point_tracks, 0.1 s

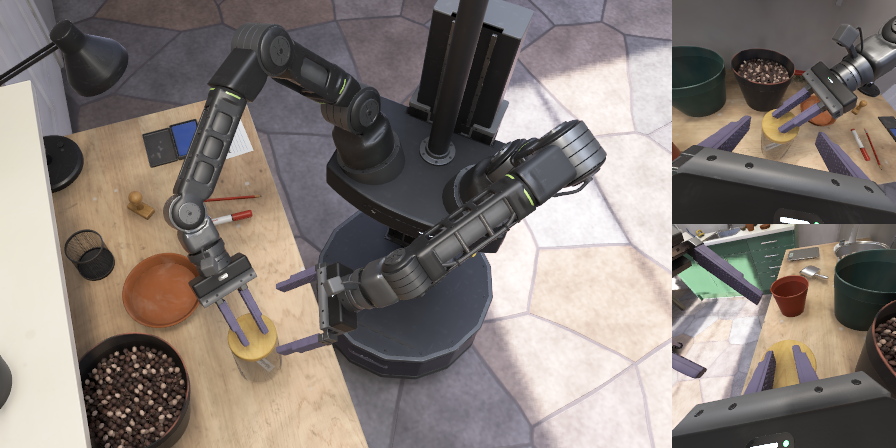R -157 205 1236, 43 86 26, -82 49 -30, 31. L -92 168 1186, -78 34 52, -5 -87 49, 110. Camera 1365, 1 -49 -87
0: (221.5, 278.2, 1.205)
1: (263.1, 324.7, 1.244)
2: (240.2, 339.3, 1.229)
10: (336.3, 297.6, 1.123)
11: (283.6, 283.4, 1.218)
12: (284.6, 351.1, 1.154)

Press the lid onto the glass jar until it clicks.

0: (221.8, 279.7, 1.213)
1: (271.8, 319.8, 1.260)
2: (231.0, 345.8, 1.233)
10: (335.6, 298.4, 1.123)
11: (282.8, 284.1, 1.217)
12: (283.9, 351.9, 1.153)
